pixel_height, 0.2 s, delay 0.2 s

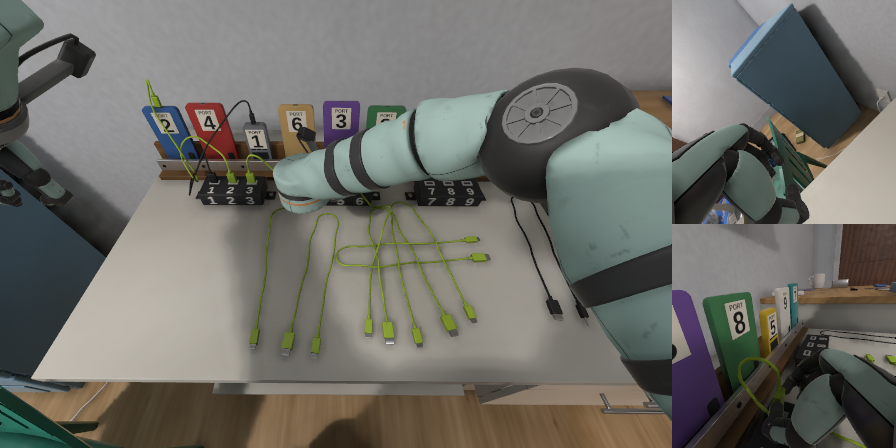R 54 377 443, 3 66 75, 100 -4 -1, 6, tips 16 26 91, 15 50 91, 5 38 53. L -324 220 204, 1 100 0, 100 -1 0, 15, tips 14 -20 90, 14 -59 92, 5 -37 62. Base. Head 0 33. Camera 433, 0 77 63, 100 0 0

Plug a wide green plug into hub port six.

R362173056490501500494t500505498i501495497m500500500 L036206213t500500500i501499500m500500500 B500500500
